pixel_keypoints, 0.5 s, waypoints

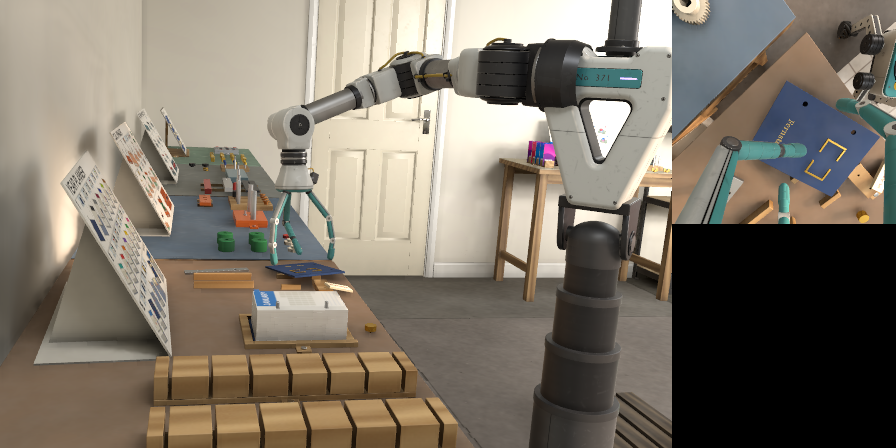R -93 70 1624, 1 99 10, 49 9 -87, 108, tips 0 23 184, 68 39 200, -68 39 200. Base. Camera 1222, 6 -98 -19

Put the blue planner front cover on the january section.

R459477502447549500471561504t500500500i496498500m504498500 B500500500
